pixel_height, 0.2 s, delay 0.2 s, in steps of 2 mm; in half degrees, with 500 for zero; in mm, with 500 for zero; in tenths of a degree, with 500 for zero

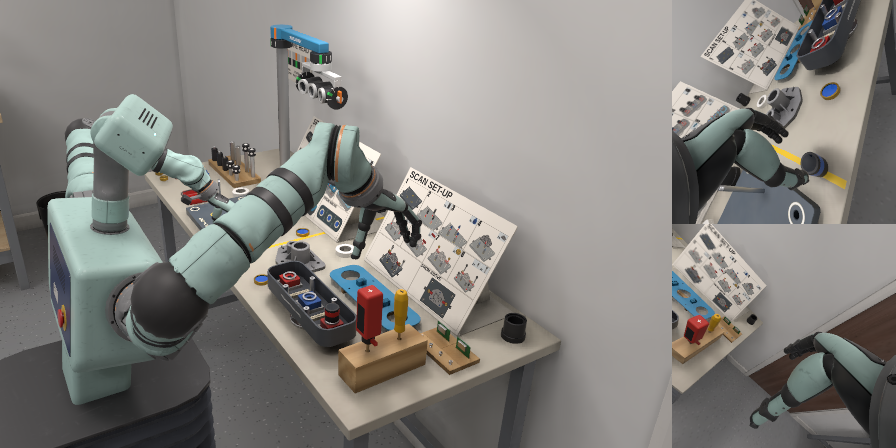R 80 482 870, 0 100 1, 87 0 50, 81, tips 13 -10 103, 18 89 104, 3 90 105. L -296 852 1618, 0 100 0, -100 0 3, 52, tips 12 -7 104, 18 -71 105, 3 -72 105. Base. Camera 1746, 1 46 89, 100 -1 0

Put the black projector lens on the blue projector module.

R382244632t500500500i500500500m500500500 L228235436501496500500t500500500i500500500m500500500 B500500500
